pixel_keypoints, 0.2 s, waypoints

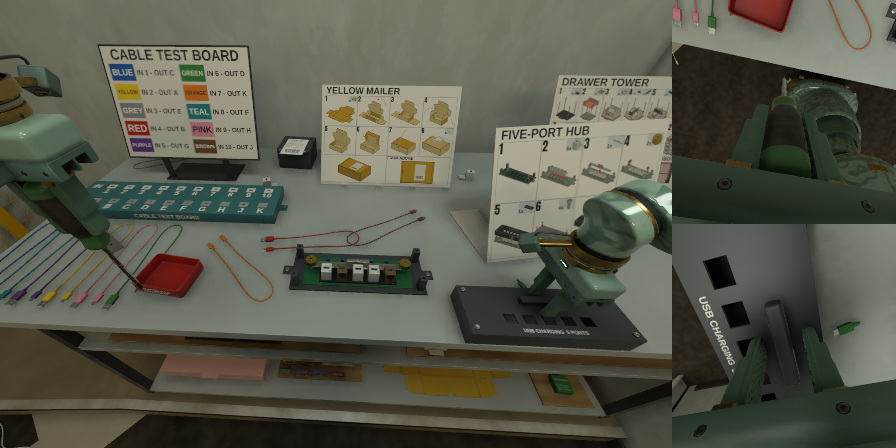R 385 142 472, 0 74 68, 5 -68 74, 34. L -307 -2 305, 0 74 68, 100 5 -5, 29. Base. Camera 476, 0 -74 -68

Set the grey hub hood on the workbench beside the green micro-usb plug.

R755534463718621468701582471 L154346499260496500230495499 B500500500
